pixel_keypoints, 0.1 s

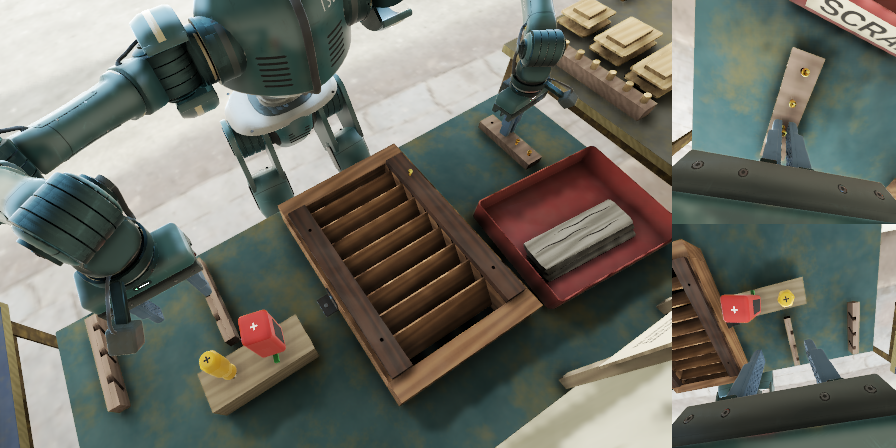R -202 97 500, 8 48 87, -85 48 -19, 56. L 397 -221 895, 9 49 87, -81 54 -22, 8. Base. Camera 743, -8 -49 -87

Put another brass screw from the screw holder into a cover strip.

R293555501 L690283479670350483675345481 B500500500
